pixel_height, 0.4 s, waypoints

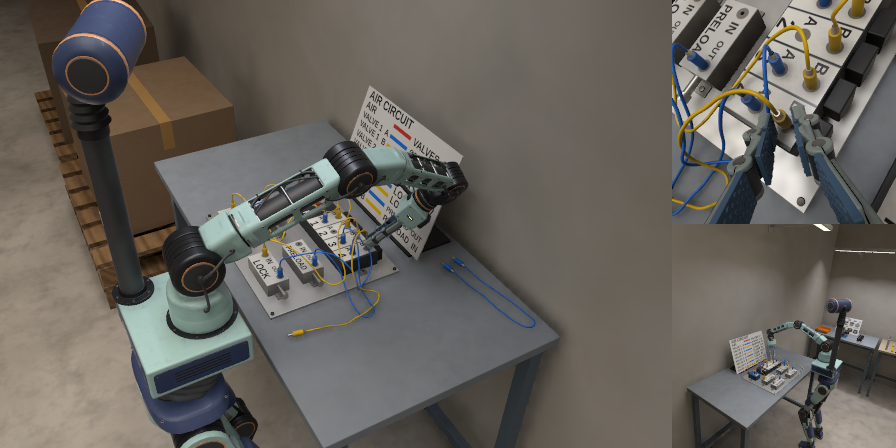R 108 1081 1345, -63 76 13, 28 7 96, 19. Base. Camera 1161, 0 61 79, 100 -1 0

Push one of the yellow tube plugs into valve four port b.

R372237082500500500481
